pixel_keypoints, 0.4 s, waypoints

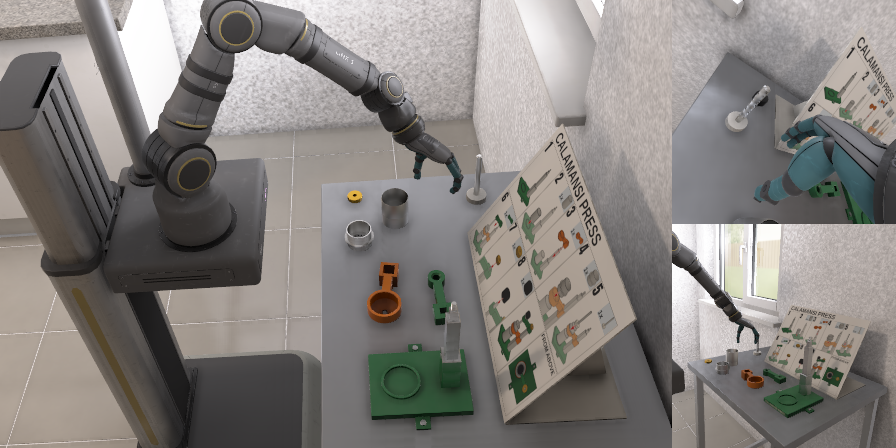R 197 -86 1442, 7 70 71, 87 30 -39, 66, tips 13 0 105, 18 79 105, 3 78 105. Base. Camera 1896, -8 -70 -71

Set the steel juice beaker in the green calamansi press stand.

R555368495539425500575454490t500499500i500500500m500500500 B500500500
